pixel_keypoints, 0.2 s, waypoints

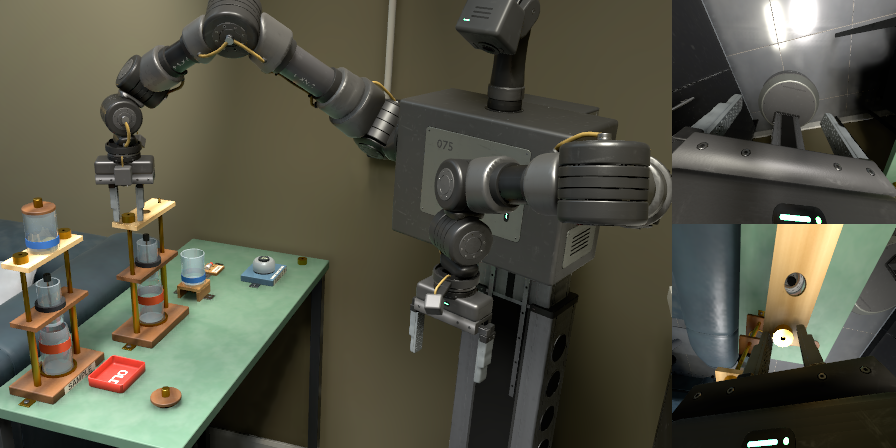R -424 -19 1515, -3 93 37, 99 -2 15, 35. L 175 210 1161, -3 93 37, -74 -27 62, 110. Base. Camera 853, 3 -93 -37

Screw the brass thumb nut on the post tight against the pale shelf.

R289401500280488493306481507 L617596500 B500500500
